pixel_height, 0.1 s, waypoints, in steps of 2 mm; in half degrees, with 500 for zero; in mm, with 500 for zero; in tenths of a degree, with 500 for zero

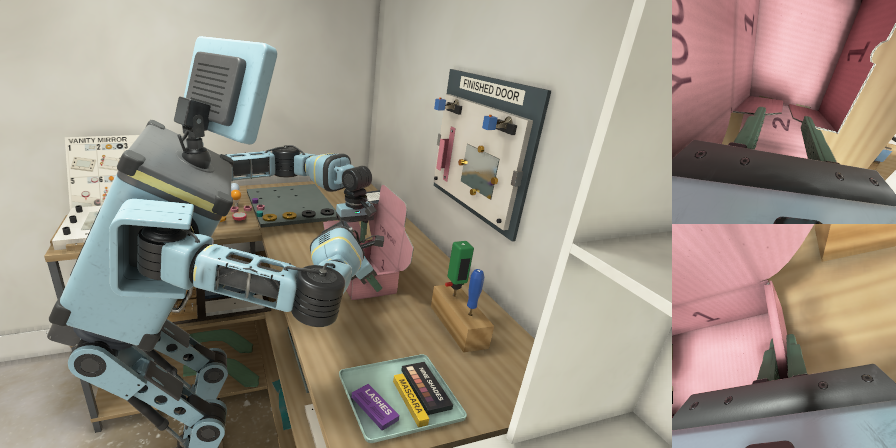R 143 691 1063, 56 81 17, 29 0 -96, 9. L 82 646 1258, 1 100 -1, -96 0 -29, 51. Base. Camera 1549, 2 43 90, 100 -4 0

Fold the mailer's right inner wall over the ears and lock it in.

R375292415499500502497 L353243443500500503502 B500500500
